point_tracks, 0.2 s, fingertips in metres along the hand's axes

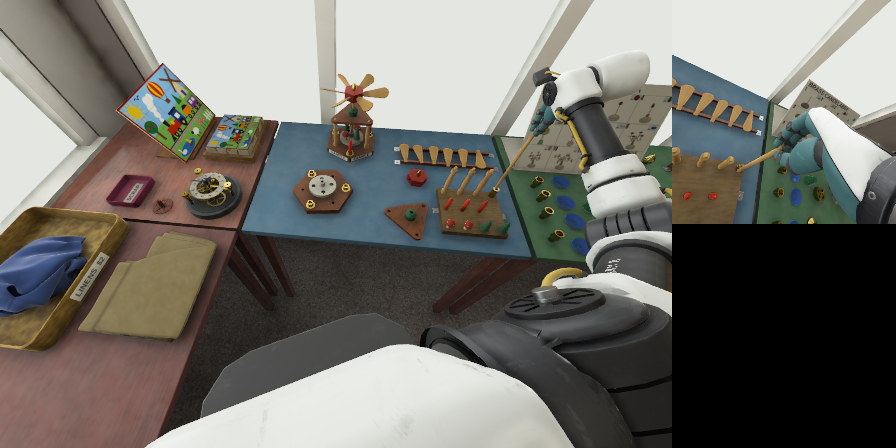R 535 -250 680, 5 51 86, 40 -79 45, 0, tips 15 39 124, 24 55 125, 6 49 125, -10 43 56, -22 42 51. Base. Camera 732, 0 -55 -83
0: (570.5, 84.2, 0.577)
1: (536.9, 130.9, 0.676)
2: (537.3, 126.2, 0.685)
3 thumb: (0.015, 0.039, 0.124)
4 index: (0.024, 0.055, 0.125)
5 middle: (0.006, 0.049, 0.125)
6 ring: (-0.010, 0.043, 0.056)
7 little: (-0.022, 0.042, 0.051)
base: (0.000, 0.000, 0.000)

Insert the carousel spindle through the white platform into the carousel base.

0: (552.9, 78.8, 0.570)
1: (523.0, 128.7, 0.662)
2: (522.4, 124.2, 0.673)
3 thumb: (0.016, 0.045, 0.122)
4 index: (0.022, 0.049, 0.123)
5 middle: (0.006, 0.048, 0.124)
7 little: (-0.021, 0.041, 0.052)
